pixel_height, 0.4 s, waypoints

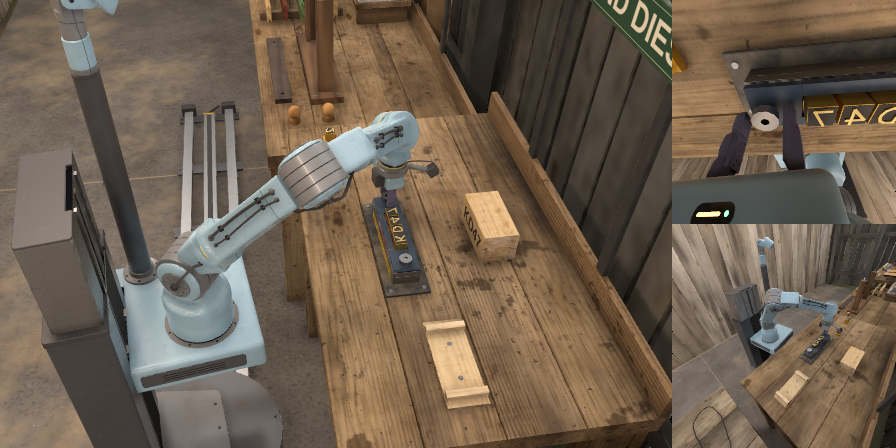R 128 1012 1164, 1 100 1, 28 1 -96, 37. Base. Camera 1084, 0 68 73, 100 0 0

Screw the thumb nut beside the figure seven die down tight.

R389199072499499501500 B500500500
